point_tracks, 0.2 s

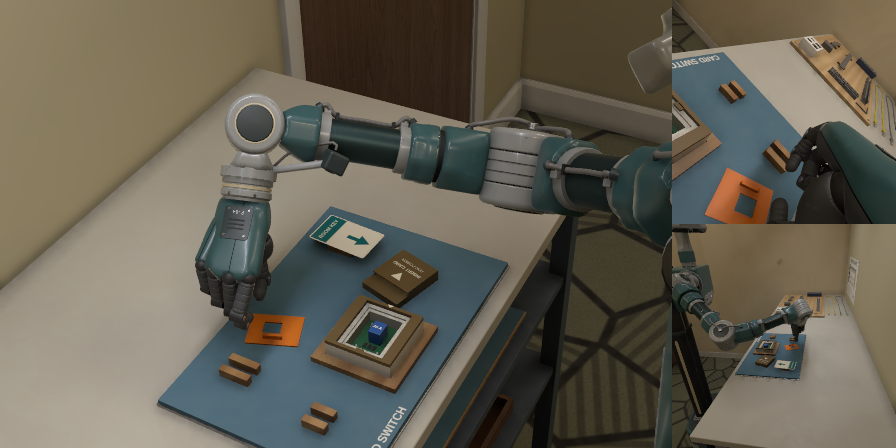R -99 105 1244, 4 81 58, -25 57 -78, 17, tips 17 25 106, 17 69 108, 6 44 74, -10 40 66, -21 39 60. Camera 920, -6 -77 -64
0: (242.8, 230.2, 1.174)
1: (256.7, 301.9, 1.259)
2: (247.1, 321.5, 1.230)
3: (0.017, 0.025, 0.106)
4: (0.017, 0.069, 0.108)
5: (0.006, 0.044, 0.074)
6: (-0.010, 0.040, 0.066)
7: (-0.021, 0.039, 0.060)

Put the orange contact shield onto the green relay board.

0: (246.4, 237.0, 1.178)
1: (259.1, 309.8, 1.260)
2: (251.4, 325.9, 1.237)
3: (0.018, 0.029, 0.106)
4: (0.018, 0.064, 0.108)
